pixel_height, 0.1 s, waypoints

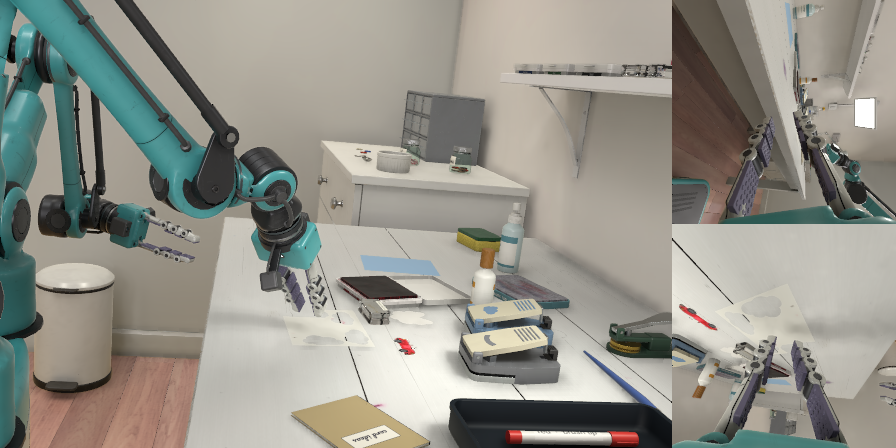R -11 346 1052, 26 80 54, -90 0 43, 25. L -268 373 1410, 93 18 -31, 20 -98 4, 30. Camera 394, 2 21 98, 100 -10 0

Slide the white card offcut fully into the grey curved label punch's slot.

R307300048501500501500 L182252005509502490500
